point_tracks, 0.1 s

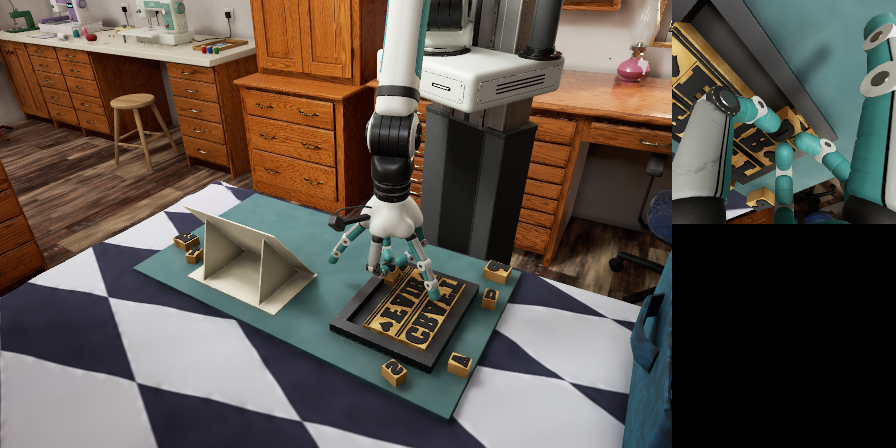R 96 79 836, 3 85 52, 55 -45 71, 22, tips 0 -19 132, 100 -33 139, 11 15 133, -11 15 132, -100 -33 139. Base. Camera 567, -4 -86 -52
0: (390.3, 208.9, 0.774)
1: (383.1, 273.0, 0.822)
2: (393.8, 261.0, 0.851)
3: (0.000, -0.019, 0.132)
4: (0.100, -0.033, 0.139)
5: (0.011, 0.015, 0.133)
6: (-0.011, 0.015, 0.132)
7: (-0.100, -0.033, 0.139)
base: (0.000, 0.000, 0.000)

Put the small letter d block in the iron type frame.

0: (389.9, 209.1, 0.774)
1: (385.1, 271.2, 0.826)
2: (391.8, 263.6, 0.845)
3: (0.000, -0.017, 0.131)
4: (0.100, -0.032, 0.139)
5: (0.011, 0.012, 0.131)
6: (-0.011, 0.013, 0.131)
